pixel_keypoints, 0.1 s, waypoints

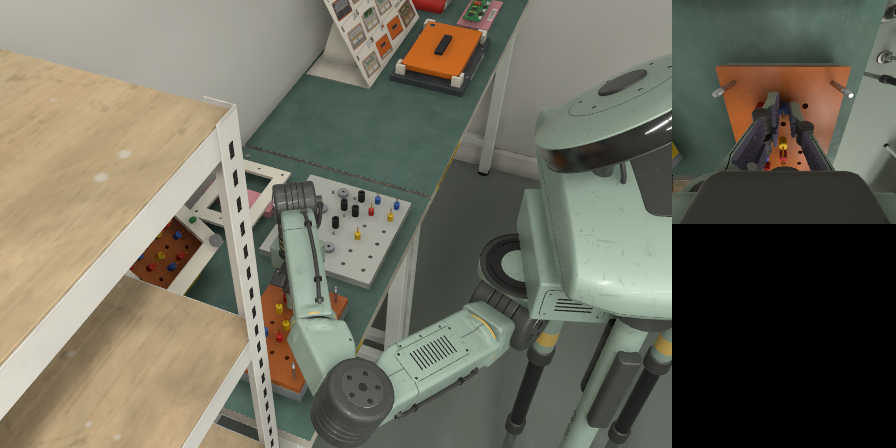R -67 138 1344, 0 71 71, 92 28 -28, 12. Base. Camera 1094, 0 -71 -71

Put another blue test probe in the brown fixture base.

R461544500454602501473612499 B500500500
